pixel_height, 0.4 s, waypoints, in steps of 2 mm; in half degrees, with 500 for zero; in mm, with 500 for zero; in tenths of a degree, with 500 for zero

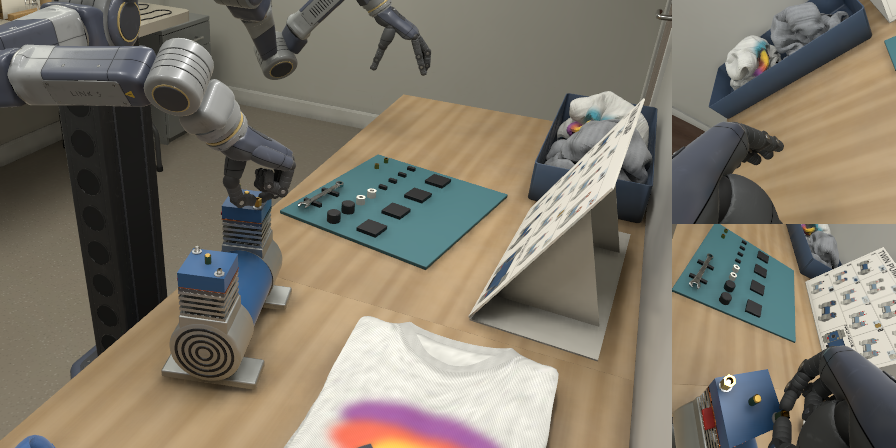R -86 449 848, 0 100 1, 81 0 59, 1, tips 17 35 106, 19 56 108, 7 45 63, -10 42 56, -22 41 51. L 170 451 1583, 0 100 0, -99 0 15, 96, tips 15 12 123, 21 -106 124, 4 -106 125, -13 -107 122, -28 -104 102. Base. Camera 1425, 2 49 87, 100 -5 0

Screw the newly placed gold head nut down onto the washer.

R258206488500500500504t496498500i504504500m500500504r500499502l500499502 L398067487 B500500500
